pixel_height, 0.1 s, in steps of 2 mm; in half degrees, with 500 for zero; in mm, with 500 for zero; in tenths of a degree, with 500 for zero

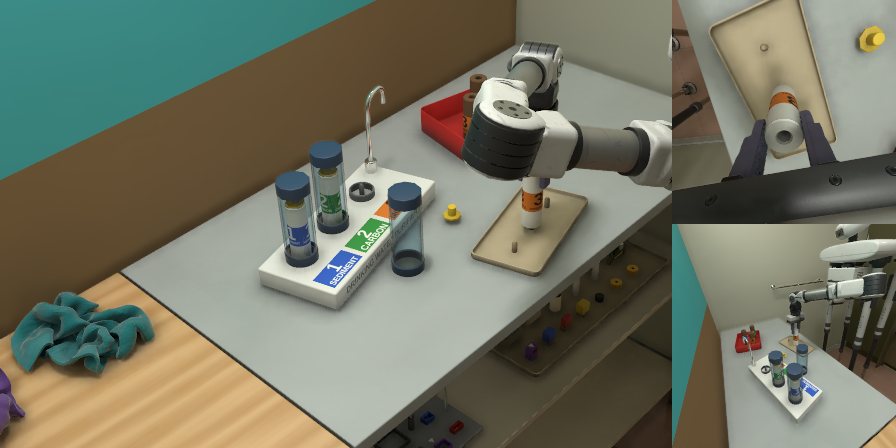R 269 980 1446, 0 100 1, -77 -1 63, 35. Base. Camera 1949, -5 59 81, 100 8 0

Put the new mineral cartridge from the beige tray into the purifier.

R530159502499494500465 B500500500
